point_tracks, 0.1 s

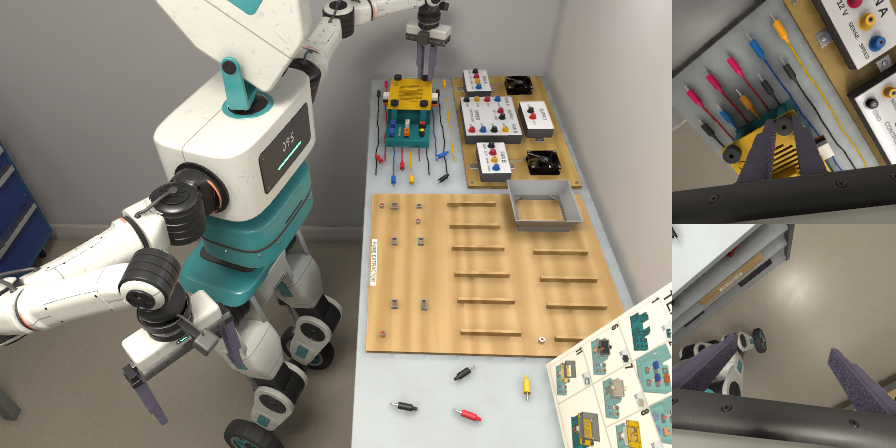R -215 253 860, 6 72 69, -74 50 -45, 128. L 287 -477 1759, 6 72 69, 86 32 -40, 24. Base. Camera 993, -6 -72 -69
0: (178.2, 340.9, 0.777)
1: (236.7, 355.6, 0.894)
2: (156.4, 415.7, 0.827)
10: (426.7, 38.6, 1.676)
11: (430.9, 75.7, 1.750)
12: (418.2, 72.9, 1.768)
base: (0.000, 0.000, 0.000)

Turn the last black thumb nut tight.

0: (178.3, 340.7, 0.777)
1: (236.7, 355.4, 0.894)
2: (156.4, 415.4, 0.827)
10: (426.8, 38.4, 1.677)
11: (432.8, 75.9, 1.748)
12: (416.7, 72.3, 1.771)
